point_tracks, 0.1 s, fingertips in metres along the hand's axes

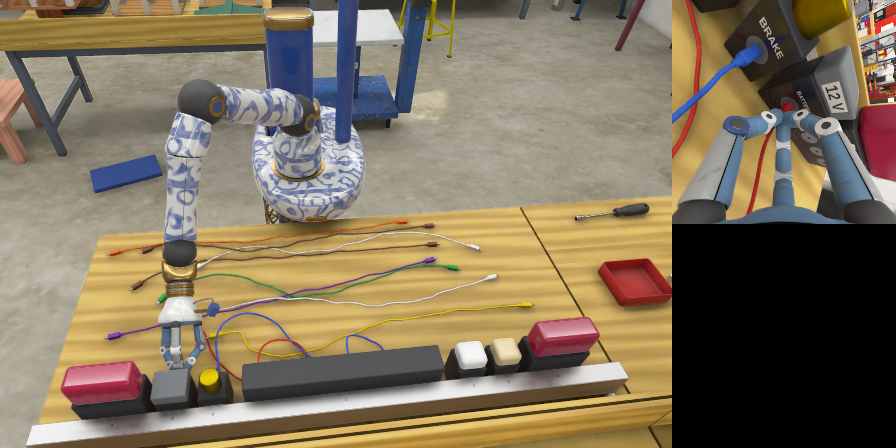R -328 305 955, 8 97 -21, -81 -6 -59, 0, tips 0 -9 147, 4 3 144, -9 4 146. Base. Camera 962, 2 -70 -72
0: (179.2, 309.5, 0.979)
1: (184.7, 366.5, 0.961)
2: (174.9, 367.8, 0.948)
3 thumb: (0.000, -0.009, 0.147)
4 index: (0.004, 0.003, 0.144)
5 middle: (-0.009, 0.004, 0.146)
base: (0.000, 0.000, 0.000)

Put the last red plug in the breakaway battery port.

0: (179.2, 308.6, 0.981)
1: (190.8, 364.7, 0.969)
2: (168.8, 367.6, 0.942)
3 thumb: (0.000, -0.023, 0.146)
4 index: (0.019, 0.011, 0.147)
5 middle: (-0.019, 0.011, 0.147)
base: (0.000, 0.000, 0.001)
